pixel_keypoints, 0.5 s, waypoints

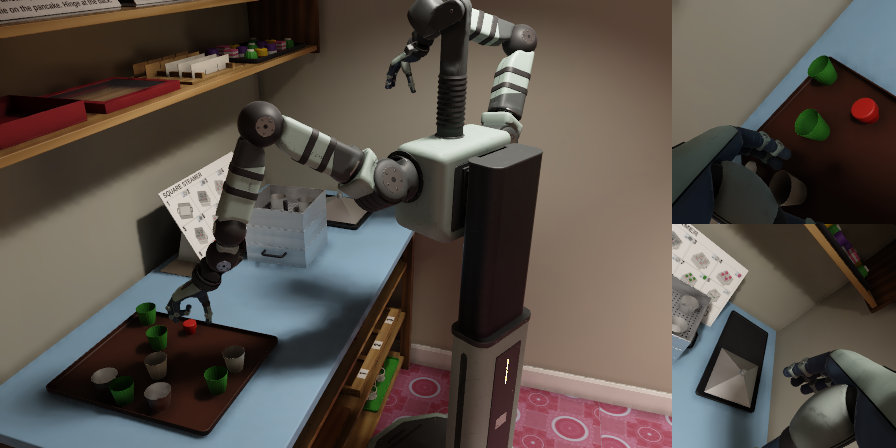R 190 -402 1700, 3 91 41, -66 -29 70, 81, tips 13 -10 103, 18 89 104, 3 90 105, -11 90 102. L -329 216 1325, 2 91 41, 98 6 -18, 63, tips 13 -2 105, 20 -77 106, 5 -77 106, -9 -34 55. Base. Camera 863, -3 -91 -42

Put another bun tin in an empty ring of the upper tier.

R564233499576299500551292500 L309655406339726417296728403t500501500i500500500m500500500r500500500 B500500500
